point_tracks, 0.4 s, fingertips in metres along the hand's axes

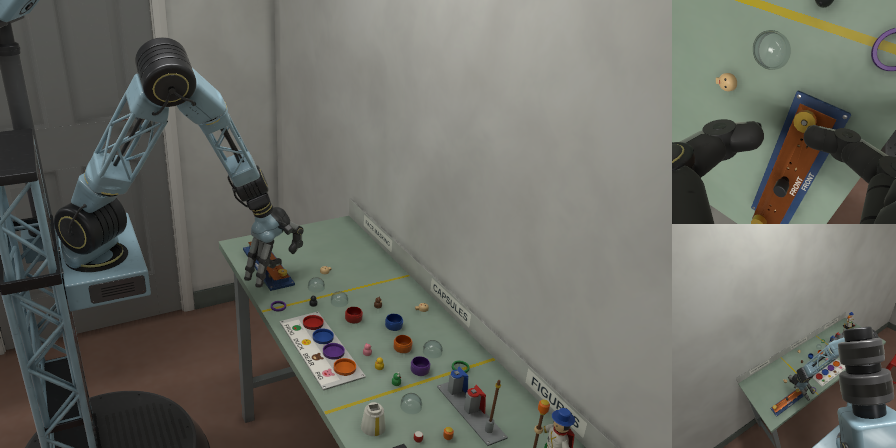R -149 100 2009, 32 77 55, -70 58 -40, 36, tips 0 -31 158, 30 125 157, 0 29 160, -30 125 157. Base. Camera 1138, 2 -88 -47
0: (270.3, 225.8, 1.942)
1: (292.1, 250.8, 2.020)
2: (278.4, 262.0, 1.998)
3 thumb: (0.000, -0.031, 0.158)
4 index: (0.030, 0.125, 0.157)
5 middle: (0.000, 0.029, 0.160)
6 ring: (-0.030, 0.125, 0.157)
base: (0.000, 0.000, 0.000)

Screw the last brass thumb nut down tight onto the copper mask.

0: (271.9, 224.4, 1.941)
1: (290.4, 248.1, 2.029)
2: (285.8, 260.7, 1.988)
3 thumb: (0.000, -0.030, 0.158)
4 index: (0.030, 0.124, 0.158)
5 middle: (0.000, 0.028, 0.160)
6 ring: (-0.030, 0.124, 0.157)
